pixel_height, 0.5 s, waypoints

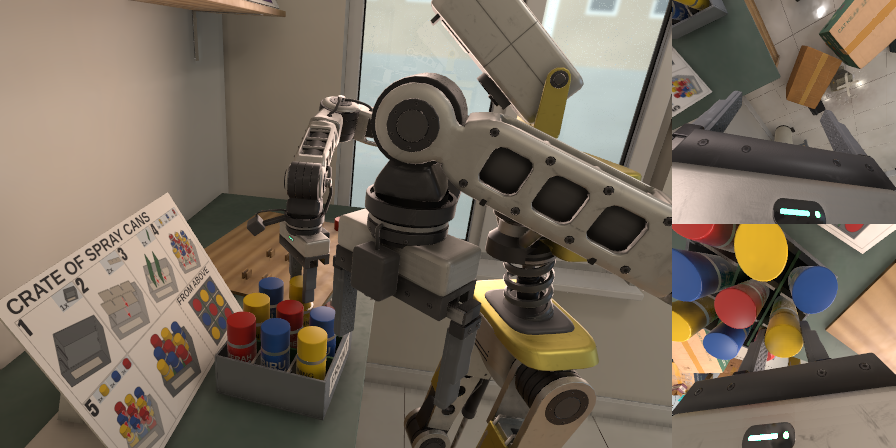R -39 430 717, 0 100 0, -49 0 87, 43. L 64 258 327, 0 100 0, 68 0 -73, 110. Base. Camera 566, 2 38 92, 100 -6 0

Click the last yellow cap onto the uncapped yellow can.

R300299112500499500487 L390352308 B500500500
